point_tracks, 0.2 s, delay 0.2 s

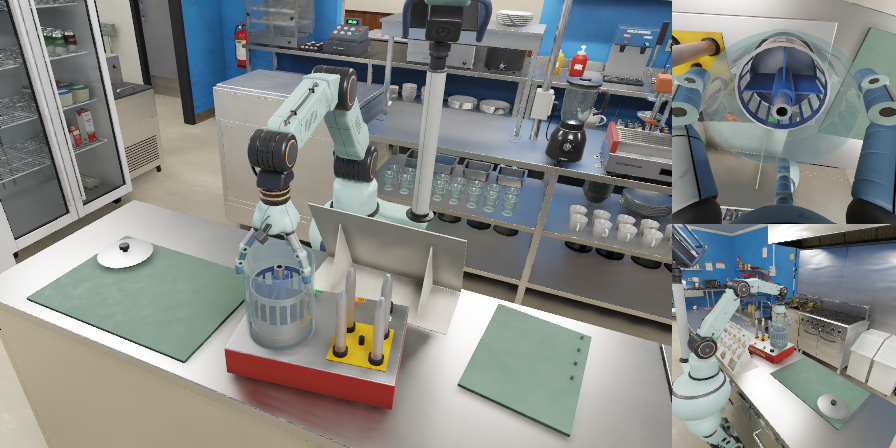R -123 80 1004, -3 86 50, -75 -35 56, 142, tips 0 -84 145, 70 40 146, -72 41 145. Base. Camera 852, 3 -86 -50
0: (274.9, 211.2, 0.944)
1: (304.3, 276.5, 0.959)
2: (252.4, 246.3, 1.050)
3: (0.000, -0.084, 0.145)
4: (0.070, 0.040, 0.146)
5: (-0.072, 0.041, 0.145)
base: (0.000, 0.000, 0.000)

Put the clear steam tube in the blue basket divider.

0: (275.1, 213.9, 0.947)
1: (303.8, 278.6, 0.962)
2: (253.0, 248.9, 1.052)
3: (0.000, -0.083, 0.145)
4: (0.070, 0.040, 0.147)
